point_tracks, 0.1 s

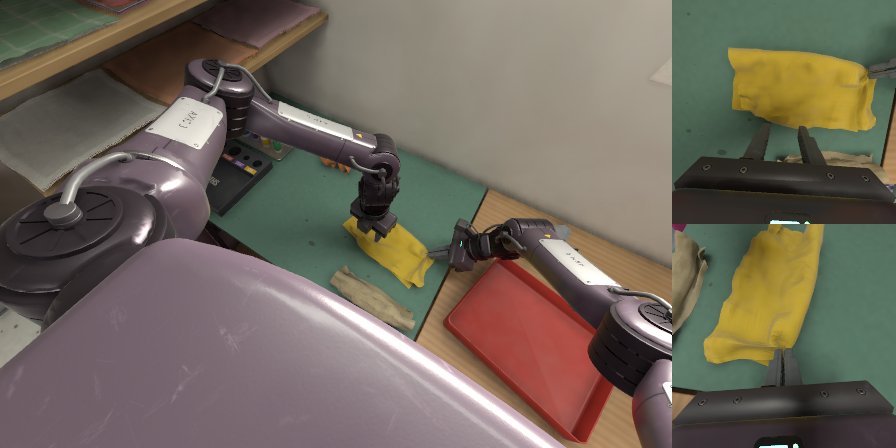R 288 90 801, -54 22 81, 39 -79 47, 3. L 96 23 750, 5 46 89, 75 57 -34, 40. Base. Head 35 59. Camera 754, 0 -51 -86
0: (470.5, 247.3, 0.704)
1: (431.2, 256.4, 0.796)
2: (432.9, 249.9, 0.807)
10: (372.8, 209.5, 0.644)
11: (378.3, 237.6, 0.740)
12: (361.2, 225.1, 0.760)
base: (0.000, 0.000, 0.000)
head: (0.608, 1.037)

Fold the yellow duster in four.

0: (469.8, 247.8, 0.708)
1: (430.8, 256.8, 0.800)
2: (432.7, 249.9, 0.811)
10: (362.5, 201.6, 0.661)
11: (368.5, 231.4, 0.755)
12: (354.1, 217.5, 0.779)
